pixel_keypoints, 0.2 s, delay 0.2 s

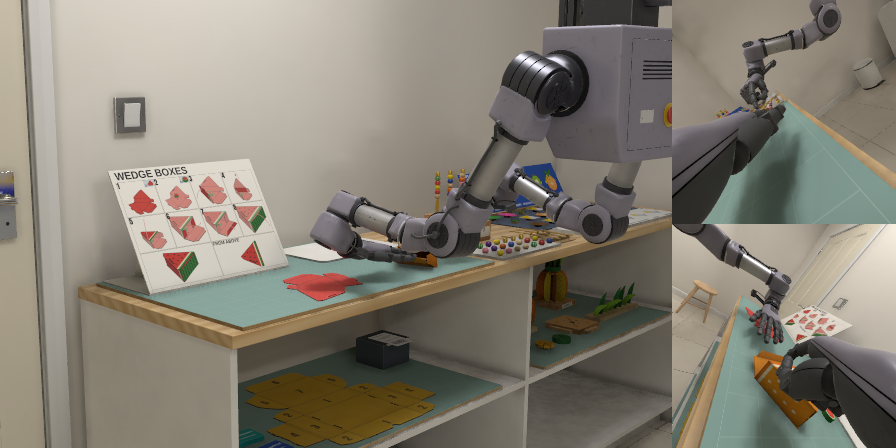R 290 56 2310, -35 94 3, -86 -31 -40, 0, tips 33 78 95, 26 110 122, 5 40 64, -11 37 59, -27 36 54. L 119 142 2147, 26 88 40, -68 46 -56, 28, tips 56 -104 74, 30 -143 97, 5 -150 106, -20 -145 97, -44 -122 86. Base. Camera 1297, 0 -99 -17

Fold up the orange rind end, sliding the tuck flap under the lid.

R628466500615532500609529500t500500500i500500500m500500501r500500500l500500500 L545506514550578512561567511t500500500i500500500m500497496r500500500l500500499 B500500500
